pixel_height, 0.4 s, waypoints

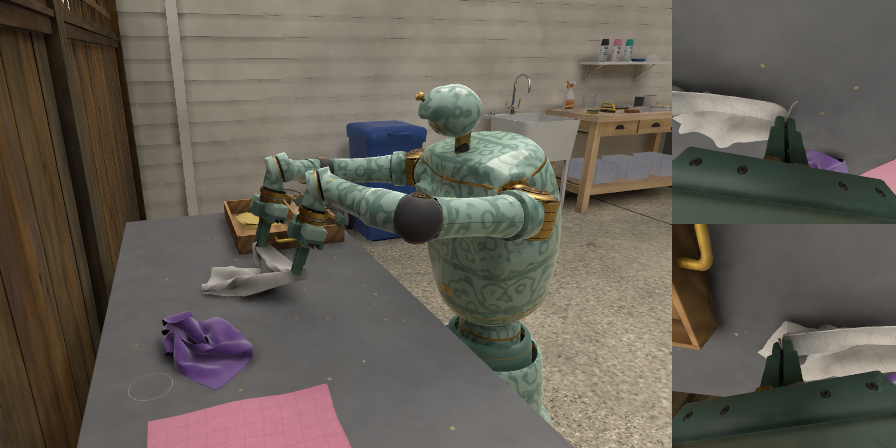R -210 481 1216, -27 96 -11, 66 11 -74, 2. L -95 477 1031, -29 95 -9, 38 2 -92, 2. Base. Camera 563, 0 33 94, 100 0 0

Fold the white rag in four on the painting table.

R261222141500500500502 L304245143502489505501 B500500500
